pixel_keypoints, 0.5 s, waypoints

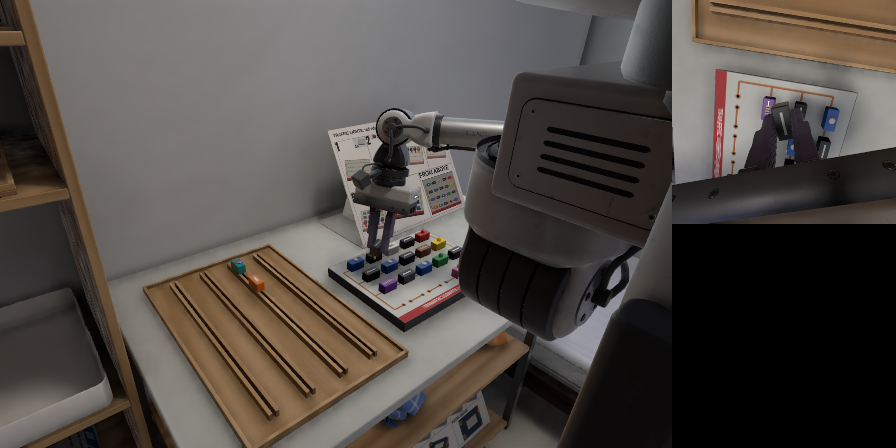R 82 38 816, -12 95 29, -87 -24 44, 17. Base. Camera 522, 2 -89 -45

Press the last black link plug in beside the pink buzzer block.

R620455517608543524600537521 B500500500
